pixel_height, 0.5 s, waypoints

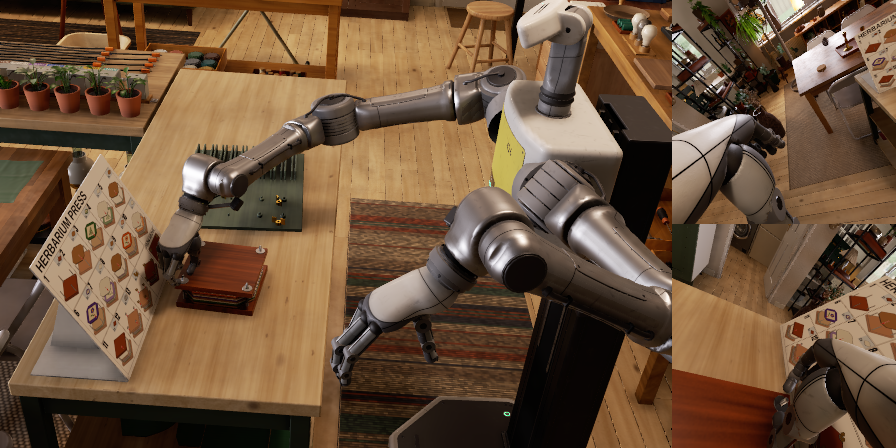R -271 1037 1320, 0 100 0, -49 0 -87, 15, tips 16 29 123, 17 73 124, 7 47 79, -11 44 71. L 104 699 743, 0 100 1, 97 0 26, 104, tips 9 10 133, 25 -112 135, 6 -113 135, -11 -113 131. Base. Camera 1107, 3 55 83, 100 -6 0

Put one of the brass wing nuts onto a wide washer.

R182265102500500500501t500500500i500499500m500500500r500500500 L385356408 B500500500
